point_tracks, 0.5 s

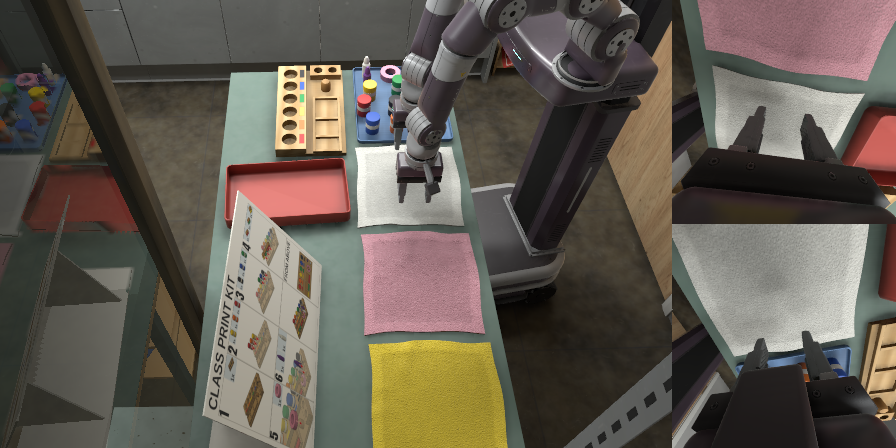R 180 -198 1434, 1 59 81, -100 0 0, 50. L 179 -65 1344, 1 58 82, -100 1 0, 50. Base. Camera 1120, 0 -58 -81
0: (413.8, 104.8, 1.336)
1: (423.1, 141.7, 1.433)
2: (394.3, 141.8, 1.434)
10: (419.2, 159.3, 1.246)
11: (398.3, 194.5, 1.344)
12: (428.9, 194.2, 1.343)
base: (0.000, 0.000, 0.000)

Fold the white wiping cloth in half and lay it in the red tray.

0: (410.6, 117.3, 1.369)
1: (419.6, 152.9, 1.465)
2: (391.5, 152.9, 1.465)
10: (414.9, 171.1, 1.278)
11: (394.5, 204.9, 1.375)
12: (424.4, 204.7, 1.375)
